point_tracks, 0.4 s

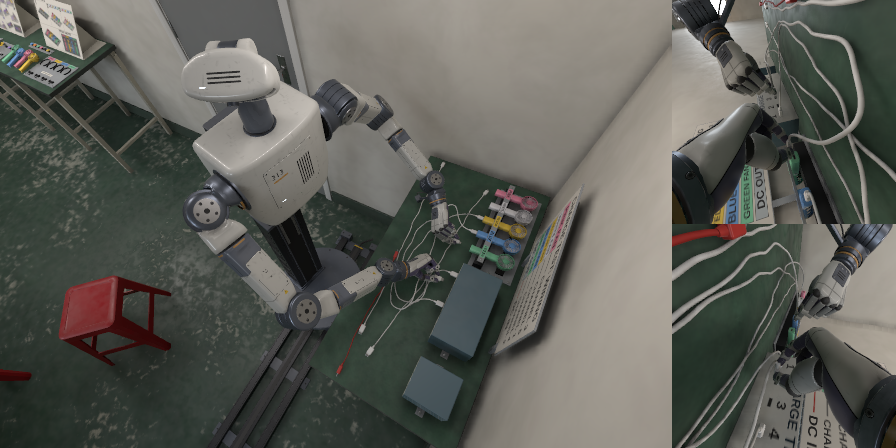R 345 180 1193, 79 56 24, 47 -81 35, 2, tips 15 35 124, 20 59 125, 6 45 62, -10 43 56, -22 42 51. L 429 54 1254, 75 65 14, 55 -73 41, 0, tips 15 -37 124, 16 -58 125, 6 -45 62, -10 -43 56, -22 -42 51. Base. Camera 1214, -11 -50 -86
0: (409.5, 256.5, 1.164)
1: (434.0, 278.1, 1.189)
2: (436.4, 272.5, 1.197)
3: (0.015, 0.035, 0.124)
4: (0.020, 0.059, 0.125)
5: (0.006, 0.045, 0.062)
6: (-0.010, 0.043, 0.056)
7: (-0.022, 0.042, 0.051)
10: (430.0, 216.4, 1.237)
11: (454.7, 235.9, 1.258)
12: (452.4, 240.0, 1.249)
13: (0.015, -0.037, 0.124)
14: (0.016, -0.058, 0.125)
15: (0.006, -0.045, 0.062)
16: (-0.010, -0.043, 0.056)
17: (-0.022, -0.042, 0.051)
base: (0.000, 0.000, 0.000)

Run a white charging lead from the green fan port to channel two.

0: (412.5, 258.9, 1.165)
1: (437.1, 280.1, 1.190)
2: (439.2, 275.1, 1.197)
3: (0.019, 0.046, 0.121)
4: (0.018, 0.048, 0.121)
6: (-0.010, 0.043, 0.055)
7: (-0.021, 0.041, 0.051)
10: (433.5, 219.0, 1.237)
11: (458.1, 238.4, 1.258)
12: (455.9, 242.6, 1.250)
13: (0.018, -0.048, 0.120)
14: (0.018, -0.047, 0.121)
17: (-0.021, -0.041, 0.051)
